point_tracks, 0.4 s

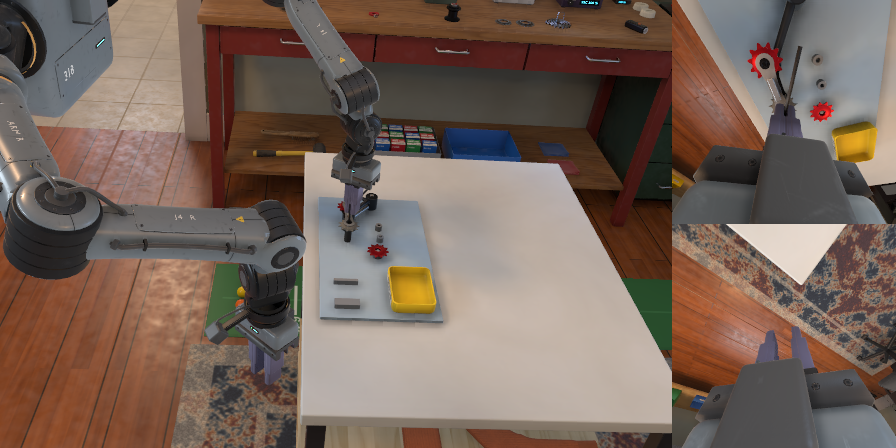R -114 237 1141, -7 80 59, 73 44 -52, 22. L 37 -39 1560, -7 81 59, 88 33 -34, 3. Base. Camera 984, 7 -81 -59
0: (265.8, 314.8, 1.070)
1: (256.2, 361.3, 1.152)
2: (273.9, 375.5, 1.130)
10: (356.1, 159.4, 1.490)
11: (356.0, 207.2, 1.557)
12: (346.7, 203.9, 1.564)
base: (0.000, 0.000, 0.000)

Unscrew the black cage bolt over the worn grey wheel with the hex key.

0: (265.8, 314.9, 1.070)
1: (256.2, 361.4, 1.151)
2: (274.0, 375.6, 1.130)
10: (355.8, 160.7, 1.492)
11: (355.2, 208.1, 1.560)
12: (347.0, 205.4, 1.566)
